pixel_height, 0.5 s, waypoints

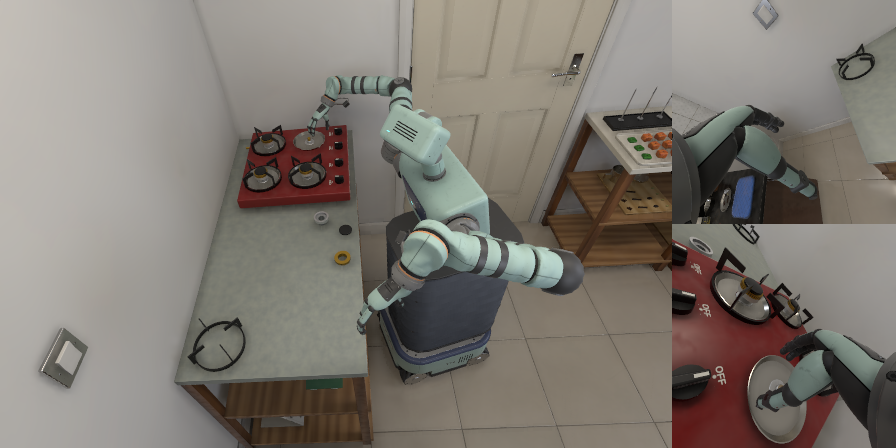R -164 981 1472, -9 99 -5, -81 -10 -57, 64, tips 13 2 105, 20 78 106, 5 78 105. L 25 733 411, 0 100 0, 87 0 50, 81, tips 13 10 103, 18 -89 104, 3 -90 105. Base. Camera 1118, -7 73 68, 100 9 0

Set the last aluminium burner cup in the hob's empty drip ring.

R307152162503459496507t500496500i500503500m500503500 L380315385500500500500 B500500500
